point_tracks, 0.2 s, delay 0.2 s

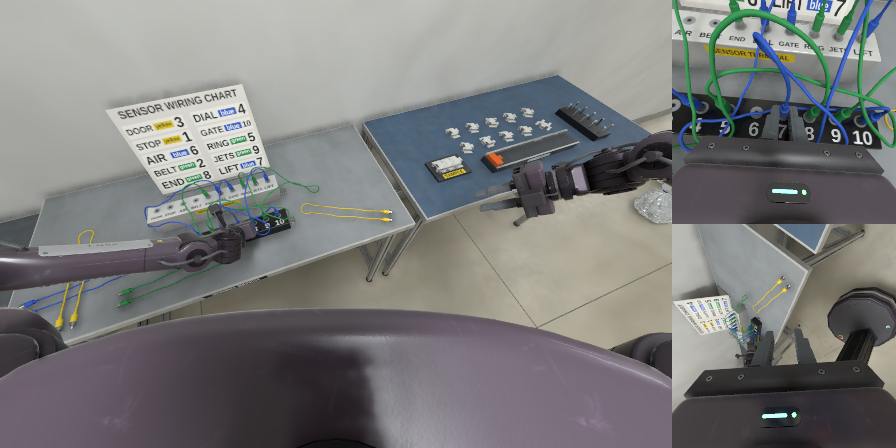R 367 -57 558, -65 17 74, 54 79 29, 28. L -318 4 739, -25 -25 94, 94 -31 17, 12. Base. Head 0 60. Camera 707, 0 -50 -87
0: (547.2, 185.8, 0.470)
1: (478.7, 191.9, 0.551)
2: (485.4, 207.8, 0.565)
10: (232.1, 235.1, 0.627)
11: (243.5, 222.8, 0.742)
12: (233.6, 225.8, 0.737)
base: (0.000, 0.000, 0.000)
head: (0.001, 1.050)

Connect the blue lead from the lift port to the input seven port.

0: (546.8, 185.5, 0.470)
1: (478.4, 191.6, 0.552)
2: (485.2, 207.6, 0.566)
10: (232.0, 235.5, 0.628)
11: (242.0, 224.5, 0.743)
12: (235.9, 226.4, 0.740)
base: (0.000, 0.000, -0.001)
head: (-0.001, 1.050)
